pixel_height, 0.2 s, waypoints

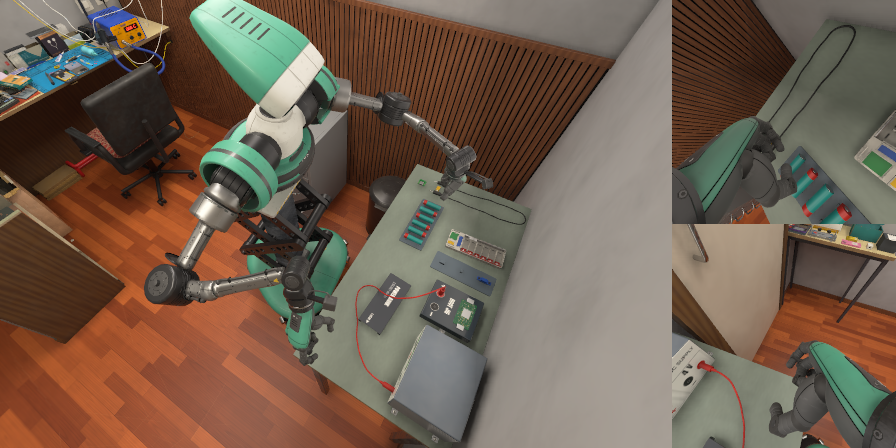R -42 811 196, 49 87 -3, -51 26 -82, 37, tips 15 11 114, 15 83 114, 6 44 74, -10 40 66, -22 39 59. L 371 866 700, -29 95 -14, -65 -30 -70, 10, tips 18 -29 106, 18 -65 108, 7 -43 74, -10 -40 66, -22 -39 60. Base. Camera 945, -1 83 56, 100 2 0

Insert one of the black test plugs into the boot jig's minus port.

R323342134500500500499t500500500i500500500m500500500r500499500l500500499 L444189074515489505499t500500500i500500500m500500500r500500500l500500500 B500500500
